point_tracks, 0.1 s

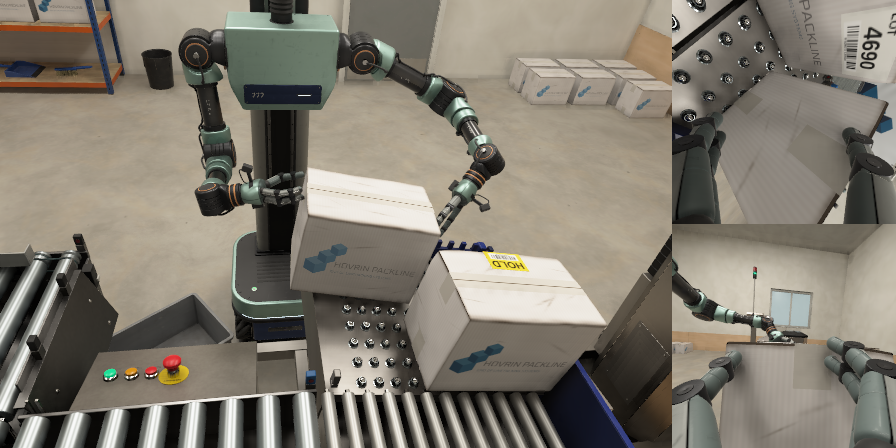R -99 -103 1202, 98 -17 -6, 4 52 -85, 93, tips 0 -56 146, 12 55 147, -12 53 147. L 285 4 1285, -62 78 -5, -18 -21 -96, 126, tips 0 75 146, 12 -74 147, -12 -74 147. Camera 1613, 7 -78 -62
0: (252.0, 191.2, 1.209)
1: (297.6, 174.0, 1.250)
2: (296.1, 193.4, 1.154)
3: (0.000, -0.056, 0.146)
4: (0.012, 0.055, 0.147)
5: (-0.012, 0.053, 0.147)
10: (463.6, 190.7, 1.291)
11: (438.3, 218.7, 1.215)
12: (436.8, 229.4, 1.355)
13: (0.000, 0.075, 0.146)
14: (0.012, -0.074, 0.147)
15: (-0.012, -0.074, 0.147)

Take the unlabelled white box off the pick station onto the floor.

0: (252.7, 191.5, 1.209)
1: (298.1, 174.2, 1.250)
2: (296.9, 193.6, 1.154)
3: (0.000, -0.055, 0.146)
5: (-0.012, 0.054, 0.148)
10: (469.0, 189.7, 1.270)
11: (437.1, 218.3, 1.212)
12: (443.7, 227.7, 1.347)
13: (0.000, 0.075, 0.145)
